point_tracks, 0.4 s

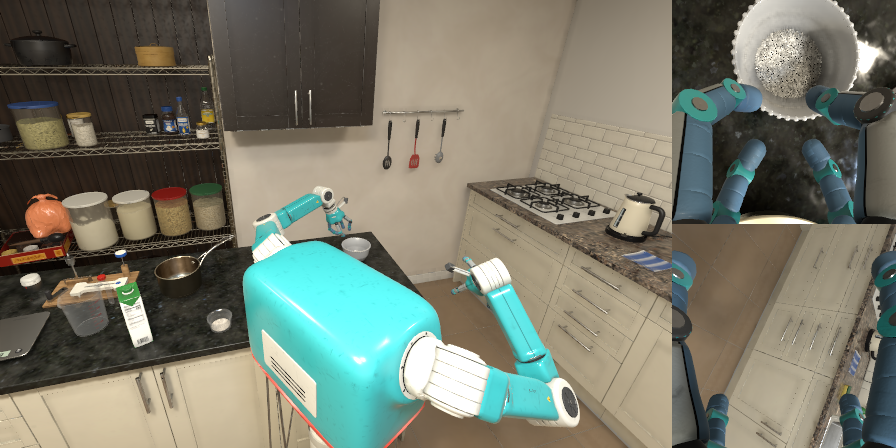R 411 169 1009, 25 22 94, 90 -42 -13, 126, tips 0 -73 123, 72 0 123, 0 72 123, -72 0 123. L 32 30 1563, 40 71 58, 92 -33 -24, 42, tips 0 28 123, 28 0 123, 0 -28 123, -28 0 123. Base. Camera 886, 1 -90 -44
0: (482.9, 278.0, 0.896)
1: (452.8, 290.9, 1.019)
2: (500.5, 270.8, 0.999)
3: (0.000, -0.073, 0.123)
4: (0.072, 0.000, 0.123)
5: (0.000, 0.072, 0.123)
6: (-0.072, 0.000, 0.123)
10: (331.2, 210.1, 1.493)
11: (348.4, 227.3, 1.556)
12: (335.8, 231.7, 1.570)
13: (0.000, 0.028, 0.123)
14: (0.028, 0.000, 0.123)
15: (0.000, -0.028, 0.123)
16: (-0.028, 0.000, 0.123)
base: (0.000, 0.000, 0.000)

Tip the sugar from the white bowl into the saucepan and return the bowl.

0: (483.2, 278.1, 0.896)
1: (453.0, 291.0, 1.019)
2: (500.7, 270.8, 1.000)
10: (342.6, 215.1, 1.478)
11: (355.8, 235.4, 1.540)
12: (342.3, 236.8, 1.556)
base: (0.000, 0.000, 0.001)
